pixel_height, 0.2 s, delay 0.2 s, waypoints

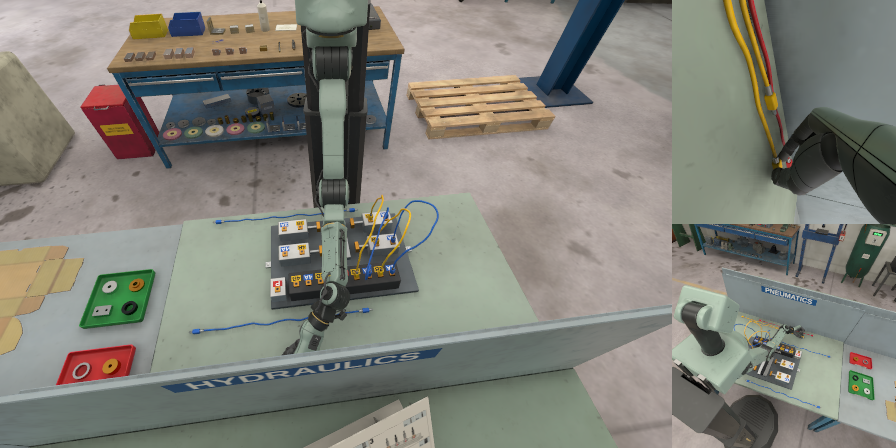R -161 1014 264, -74 67 -7, 6 -4 -100, 3, tips 20 40 149, 21 72 150, 8 53 89, -14 49 79. Base. Camera 1033, -1 79 62, 100 1 0

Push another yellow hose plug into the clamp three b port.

R285361016500500500497t503529489i505470487m500499496r500500496 B500500500
